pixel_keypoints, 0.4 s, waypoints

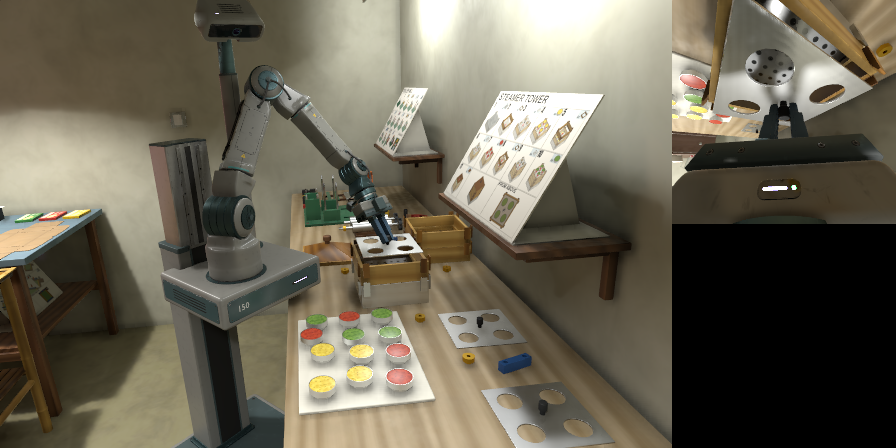R 148 41 1354, 43 89 -16, 74 -24 63, 15. Base. Camera 615, -6 -95 -29

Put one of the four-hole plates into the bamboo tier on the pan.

R531473502548528506552525499 B500500500
